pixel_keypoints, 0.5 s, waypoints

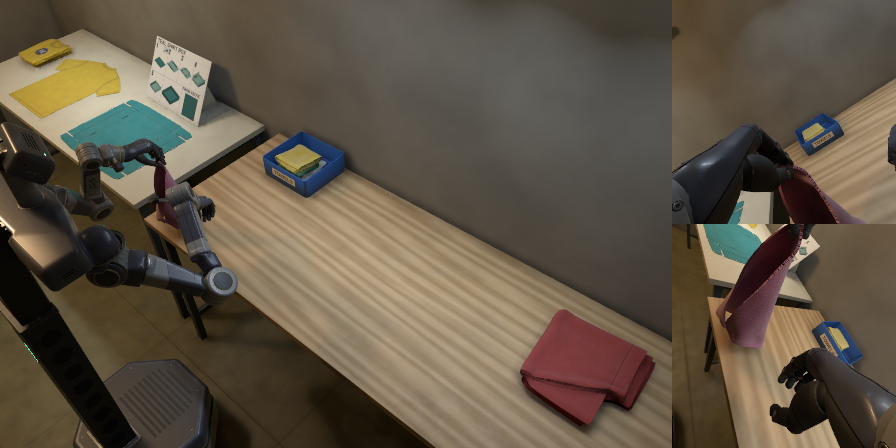R -458 -3 1955, 6 75 66, 5 -66 75, 31, tips 15 24 124, 21 70 125, 4 70 126, -13 70 121, -28 72 109. L -590 -204 1961, 46 43 78, -59 80 -10, 0, tips 15 -42 125, 20 -54 127, 3 -53 127, -12 -47 122, -28 -49 109. Base. Camera 2305, -6 -72 -69

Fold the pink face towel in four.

R355455500362506498365489502t500500500i500500500m500500500r500500500l500500500 L299349483323386482327379482t504467484i499521491m501512494r500500500l500500500 B500500500
